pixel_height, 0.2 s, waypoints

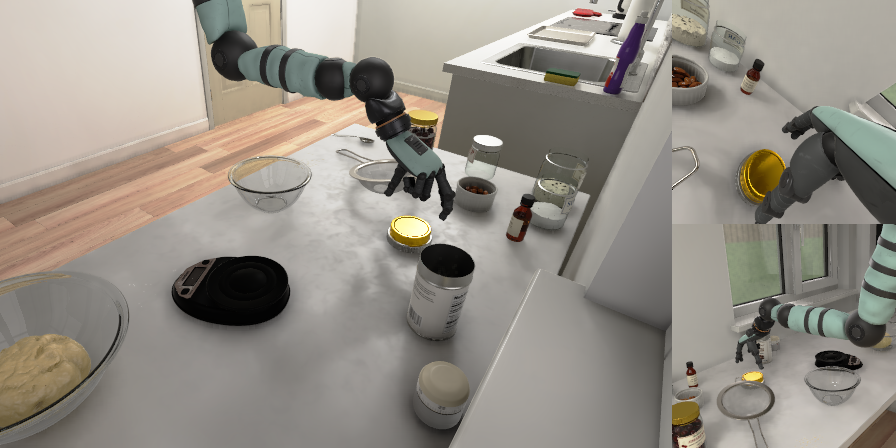R 176 406 690, 0 100 0, 83 0 -56, 96, tips 15 -12 123, 26 105 124, 5 106 125, -11 40 66, -27 38 60. Base. Camera 495, 3 56 83, 100 -5 0

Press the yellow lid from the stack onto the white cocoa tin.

R416200089t500500500r500500500l500500500 B500500500
